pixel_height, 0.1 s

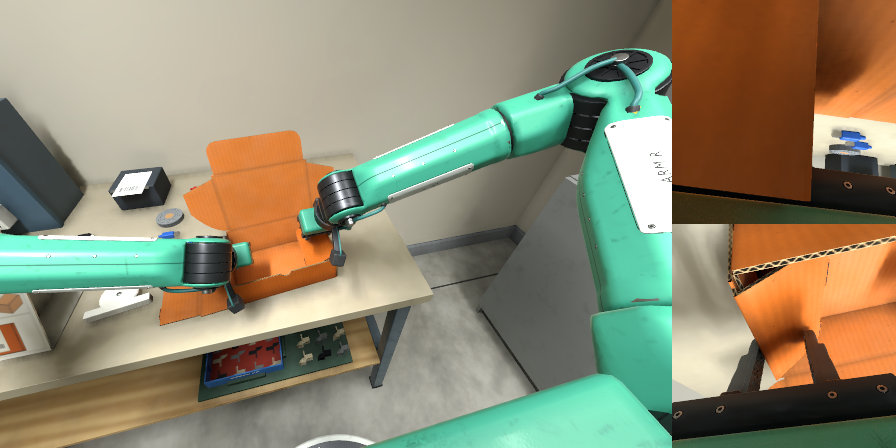R -43 454 450, -26 86 45, -92 -8 -37, 41. L -248 497 412, -19 73 66, -96 0 -28, 2. Base. Camera 528, 0 69 73, 100 0 0

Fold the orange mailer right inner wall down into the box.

R316232073500500500499 L232257028501501500498
